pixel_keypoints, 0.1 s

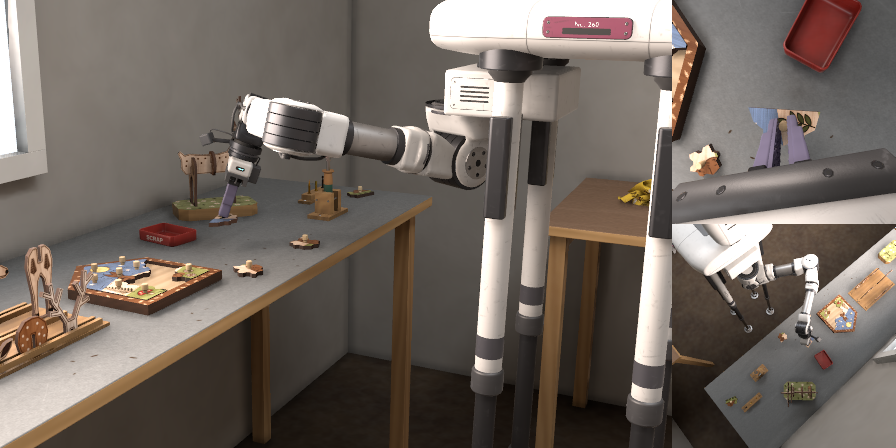R -238 -30 1874, -33 92 21, -11 -26 96, 10. Base. Camera 1385, 1 -97 -25

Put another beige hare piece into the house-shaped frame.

R401401487383480493385477488 B500500500
